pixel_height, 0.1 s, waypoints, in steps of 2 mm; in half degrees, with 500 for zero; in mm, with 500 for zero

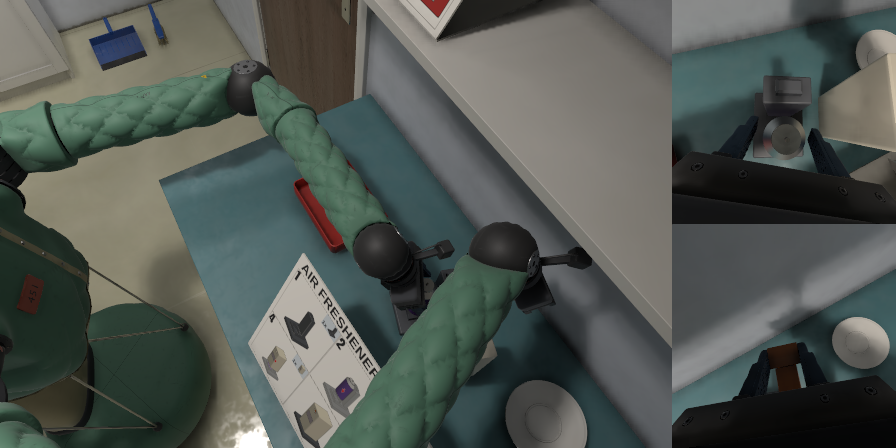R 337 742 293, 55 83 11, 19 0 -98, 37. L 170 857 324, 48 87 -1, -3 0 -100, 70. Camera 1761, 0 87 49, 100 0 0

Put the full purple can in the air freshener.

R523283509499501500463 L414279477500499501500
